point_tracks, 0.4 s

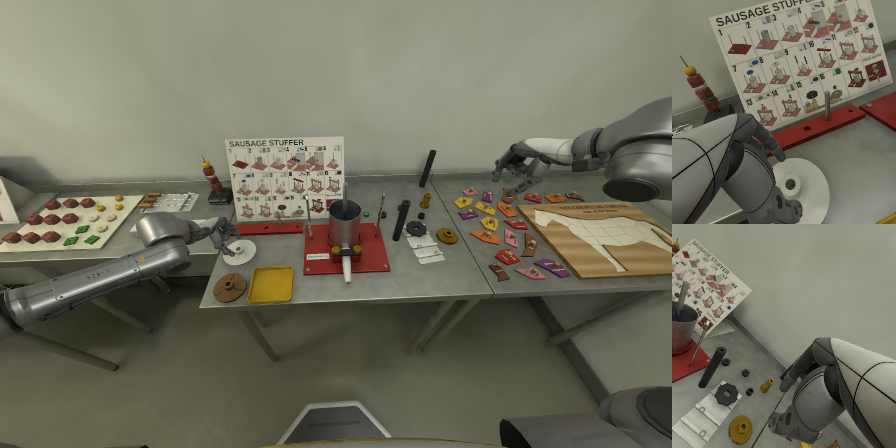R 401 -95 544, -5 56 82, -30 -80 53, 17, tips 15 27 134, 17 74 135, 7 47 80, -11 44 71. L -330 65 746, 34 64 69, 5 72 -69, 35, tips 13 -15 134, 17 -86 135, 7 -47 80, -11 -43 72. Base. Head -3 46. Camera 639, 0 -69 -72
0: (543.7, 139.6, 0.445)
1: (508.5, 188.7, 0.535)
2: (497.9, 177.8, 0.554)
3: (0.015, 0.027, 0.134)
4: (0.017, 0.074, 0.135)
5: (0.007, 0.047, 0.080)
6: (-0.011, 0.044, 0.071)
10: (207.3, 219.0, 0.663)
11: (231.8, 249.6, 0.727)
12: (236.1, 236.5, 0.765)
13: (0.013, -0.015, 0.134)
14: (0.017, -0.086, 0.135)
15: (0.007, -0.047, 0.080)
16: (-0.011, -0.043, 0.072)
base: (0.000, 0.000, 0.000)
head: (-0.054, 0.803)

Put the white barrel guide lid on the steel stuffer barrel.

0: (543.7, 139.6, 0.445)
1: (508.5, 188.6, 0.535)
2: (497.9, 177.8, 0.554)
4: (0.017, 0.073, 0.135)
6: (-0.011, 0.044, 0.070)
10: (210.7, 224.6, 0.682)
11: (235.0, 251.7, 0.752)
12: (237.7, 243.0, 0.777)
13: (0.014, -0.028, 0.134)
14: (0.016, -0.072, 0.135)
15: (0.007, -0.047, 0.081)
16: (-0.011, -0.043, 0.071)
